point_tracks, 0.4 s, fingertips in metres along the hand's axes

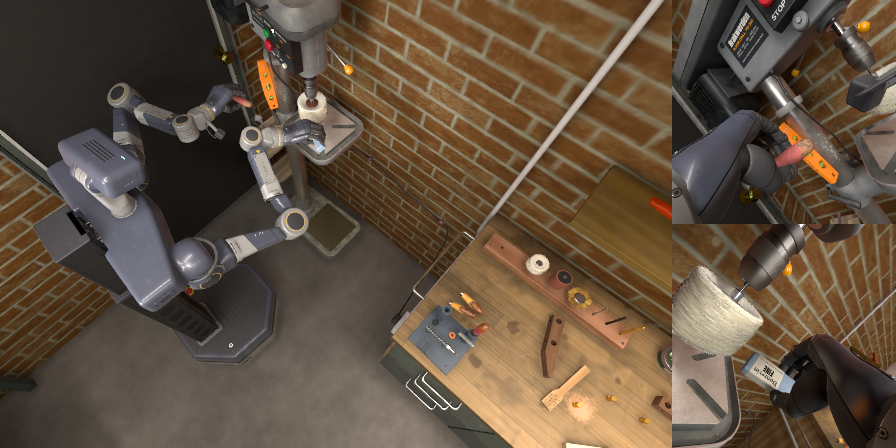R -69 -301 1346, 61 21 76, 72 -55 -42, 24, tips 16 27 124, 20 66 125, 4 66 124, -12 65 121, -28 64 109. L -338 -438 1362, 40 -22 89, -39 84 39, 18, tips 16 -30 124, 21 -63 125, 5 -63 125, -13 -60 121, -28 -60 110. Base. Camera 1295, -1 -43 -90
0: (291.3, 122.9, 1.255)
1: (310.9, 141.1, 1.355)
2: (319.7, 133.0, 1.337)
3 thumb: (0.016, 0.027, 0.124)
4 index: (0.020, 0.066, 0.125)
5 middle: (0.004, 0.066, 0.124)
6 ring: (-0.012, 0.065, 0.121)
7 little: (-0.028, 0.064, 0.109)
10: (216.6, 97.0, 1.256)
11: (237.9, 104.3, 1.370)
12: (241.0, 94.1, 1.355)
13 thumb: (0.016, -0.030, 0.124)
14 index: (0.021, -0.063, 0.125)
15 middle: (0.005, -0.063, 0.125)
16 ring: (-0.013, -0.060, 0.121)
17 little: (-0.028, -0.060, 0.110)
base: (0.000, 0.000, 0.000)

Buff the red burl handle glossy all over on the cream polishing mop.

0: (301.0, 122.0, 1.256)
1: (313.4, 142.7, 1.362)
2: (319.9, 137.6, 1.358)
3 thumb: (0.016, 0.058, 0.112)
4 index: (0.020, 0.048, 0.118)
5 middle: (0.005, 0.058, 0.121)
6 ring: (-0.012, 0.061, 0.120)
10: (216.5, 97.1, 1.256)
11: (238.5, 102.4, 1.367)
12: (240.4, 96.1, 1.358)
13 thumb: (0.017, -0.062, 0.110)
14 index: (0.021, -0.044, 0.118)
15 middle: (0.005, -0.054, 0.122)
16 ring: (-0.012, -0.056, 0.120)
